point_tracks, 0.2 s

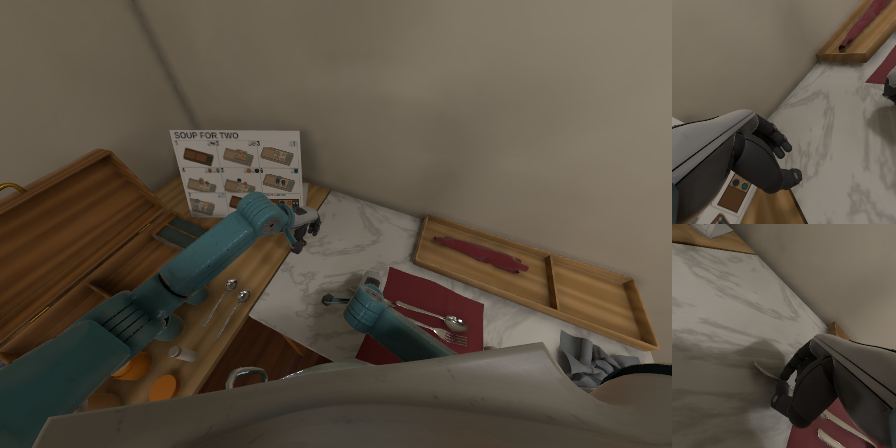R 88 207 659, 0 61 79, 43 -71 55, 0, tips 17 37 105, 19 54 108, 7 44 64. L -79 36 641, 0 61 79, -54 67 -51, 28, tips 15 -25 124, 21 -68 125, 4 -68 125. Base. Camera 1493, 0 -61 -79
0: (370.0, 276.1, 0.564)
1: (363.6, 296.3, 0.653)
2: (366.1, 290.3, 0.664)
3: (0.017, 0.037, 0.105)
4: (0.019, 0.054, 0.108)
5: (0.007, 0.044, 0.064)
10: (302.8, 207.9, 0.546)
11: (302.3, 241.6, 0.629)
12: (312.4, 230.0, 0.654)
13: (0.015, -0.025, 0.124)
14: (0.021, -0.068, 0.125)
15: (0.004, -0.068, 0.125)
base: (0.000, 0.000, 0.000)

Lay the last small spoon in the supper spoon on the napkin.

0: (373.3, 277.5, 0.561)
1: (366.5, 297.7, 0.651)
2: (368.9, 291.6, 0.662)
3: (0.018, 0.038, 0.104)
4: (0.020, 0.051, 0.106)
10: (302.8, 207.9, 0.546)
11: (302.3, 241.6, 0.629)
12: (312.3, 230.0, 0.653)
14: (0.021, -0.067, 0.125)
